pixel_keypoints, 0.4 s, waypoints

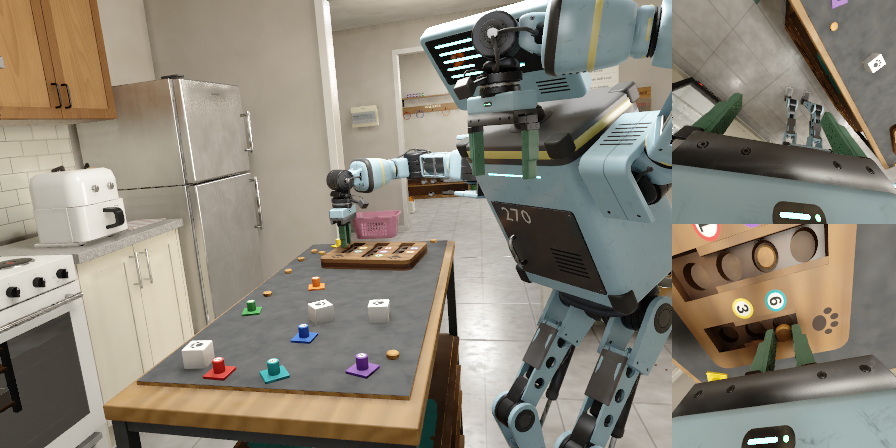R 33 62 1646, 9 98 18, -41 21 -89, 23. L 273 -89 815, 10 98 18, -38 -13 91, 110. Base. Camera 1275, -10 -98 -18

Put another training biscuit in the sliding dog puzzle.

R507475501511526499508530504 L661306500 B500500500
